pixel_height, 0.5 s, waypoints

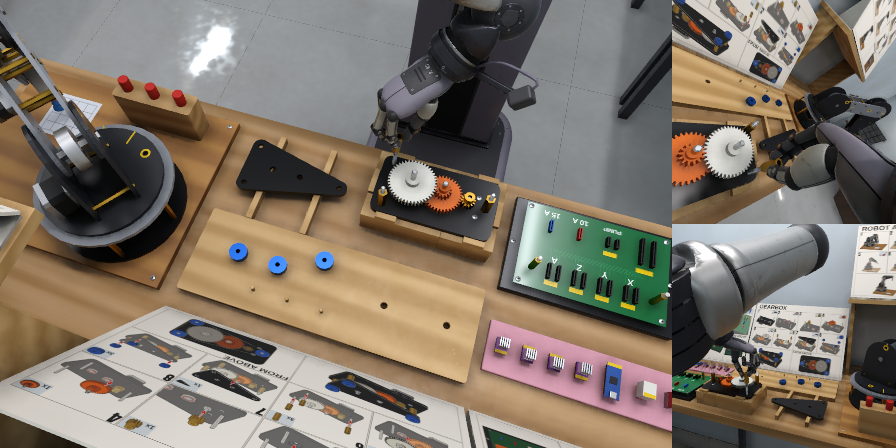R 76 545 377, -5 100 -1, -94 -5 -34, 5, tips 12 30 105, 19 47 105, 6 49 105, -8 35 50. Base. Camera 661, -2 91 42, 100 2 0

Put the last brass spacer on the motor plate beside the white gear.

R397151080500500500495t499505498i500498499m500497499r500500499 B500500500
